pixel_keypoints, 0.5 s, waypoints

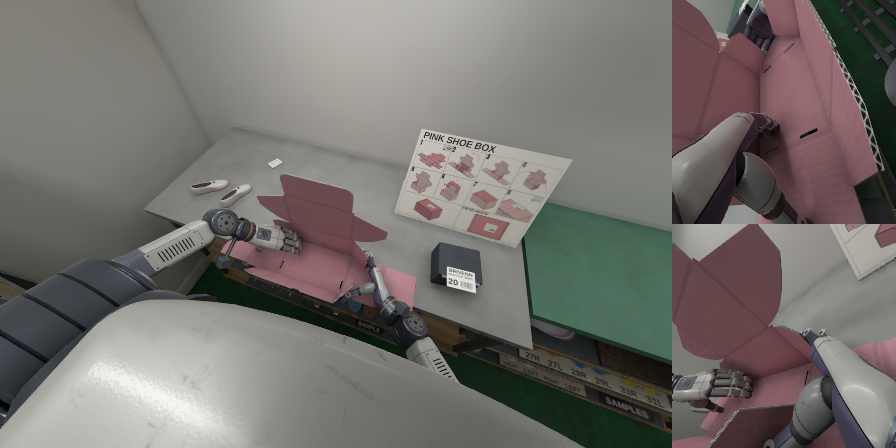R 31 144 669, -94 -17 29, 31 -79 53, 96, tips 15 -37 106, 21 129 107, 4 130 109, -13 131 105, -31 125 83. L -194 90 753, 1 39 92, -100 -4 3, 96, tips 15 18 119, 19 -113 120, 4 -112 120, -12 -115 117, -28 -112 97. Base. Head 21 56. Camera 1531, 0 -57 -82

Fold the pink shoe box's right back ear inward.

R546586513500595516514545514t500501500i500500500m500500500r500500500l500500500 L433523520425540514459542518t501500500i502501501m500498501r500500500l500500500 B500500500
